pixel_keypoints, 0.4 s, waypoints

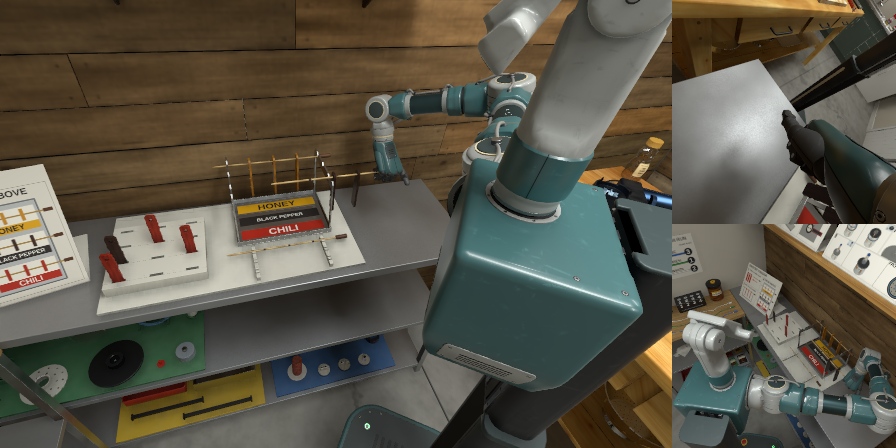R 140 -126 1082, -25 59 77, 51 75 -41, 0, tips 54 100 78, 23 47 56, 5 45 53, -12 42 47, -29 43 47. Base. Camera 760, 7 -74 -67

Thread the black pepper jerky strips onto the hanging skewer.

R560394499543434499546441499t500499500i500502499m500502499r499501500l500501500 B500500500
